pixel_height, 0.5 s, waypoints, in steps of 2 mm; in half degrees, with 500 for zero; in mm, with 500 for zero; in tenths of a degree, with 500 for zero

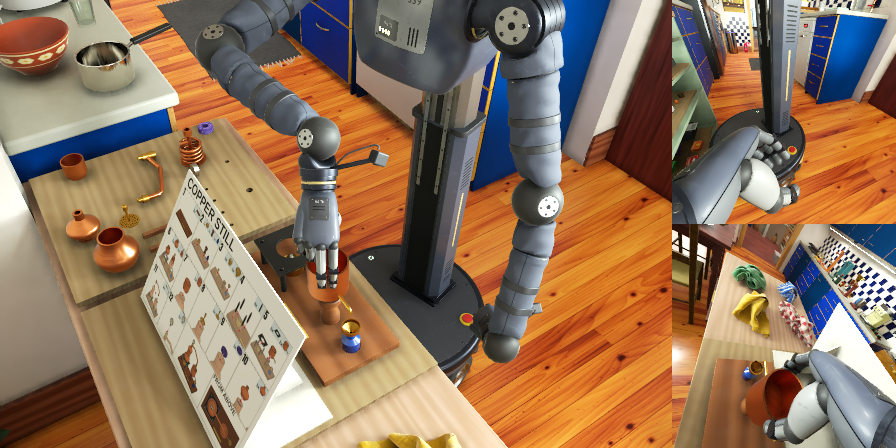R -15 780 703, 1 100 0, -2 1 -100, 69, tips 15 7 124, 24 90 126, 6 90 125, -10 43 56, -22 42 51. L 404 1174 852, 55 79 29, 48 -1 -88, 37, tips 15 -21 124, 21 -72 126, 4 -73 125, -13 -73 121, -28 -75 109. Base. Camera 1758, 0 70 72, 100 0 0

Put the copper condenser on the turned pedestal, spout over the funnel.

R328264489499500500486t501527497i499487500m500484498r500499500l501500500 L503325292500499501501t500500500i500500500m500500500r500500500l500500500 B500500500
